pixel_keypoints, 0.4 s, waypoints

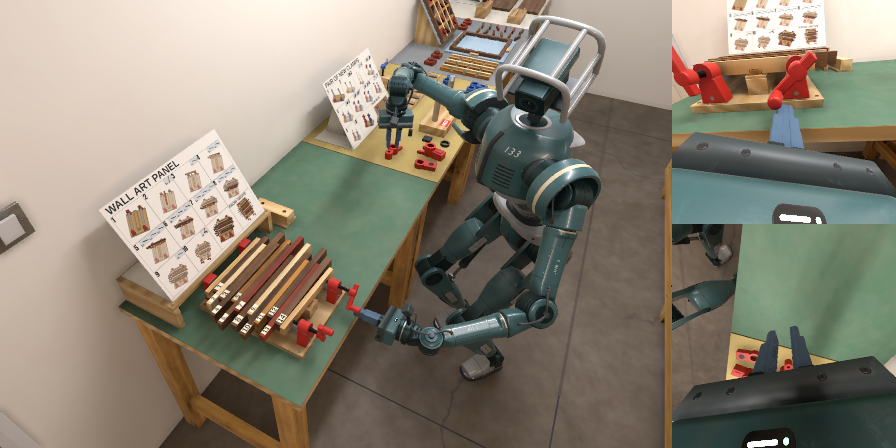R 193 -273 1525, -1 73 68, -100 3 -4, 18. L 63 246 1250, -90 -31 31, 42 -36 83, 0. Base. Camera 1059, 1 -73 -68

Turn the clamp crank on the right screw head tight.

R559332500 L561636446521609448518614447 B500500500
